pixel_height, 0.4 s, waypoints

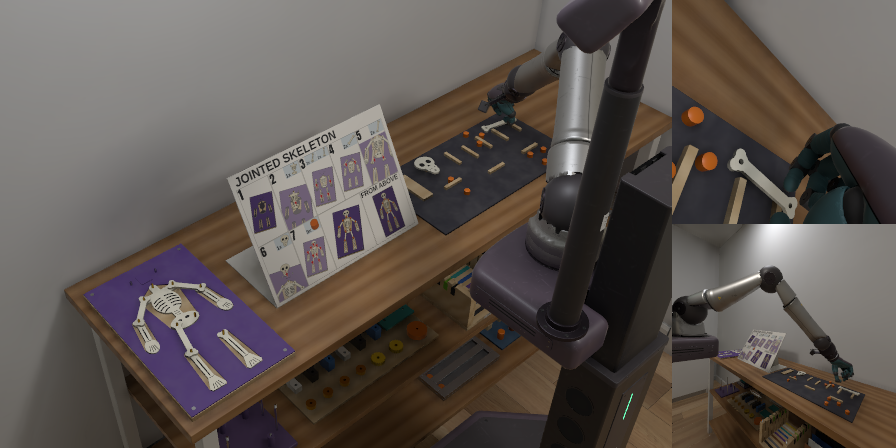R 449 1309 1896, 29 94 16, -42 -2 91, 9, tips 18 30 106, 18 64 108, 7 43 74, -10 40 66, -22 39 59. Base. Camera 1364, 0 66 75, 100 0 0

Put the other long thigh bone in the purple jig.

R507111054501502500501i500500500m500500500r500500500l500500500 B500500500
